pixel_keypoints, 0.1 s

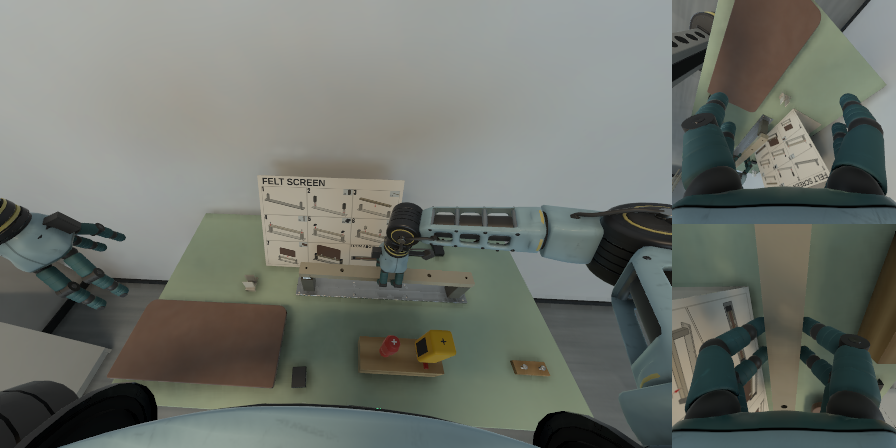R 139 138 623, 0 62 78, -6 78 -62, 29, tips 19 -23 130, 19 23 131, -19 22 130, -19 -23 131. L -415 78 408, 15 54 83, -54 -66 53, 112, tips 19 66 131, 19 -66 131, -19 -66 131, -19 66 131. Base. Camera 679, 0 -63 -78

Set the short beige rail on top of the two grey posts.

R558539496548565489548583504t500522492i500466482m500465482r500535482 L187512501273524500273607500 B500500500
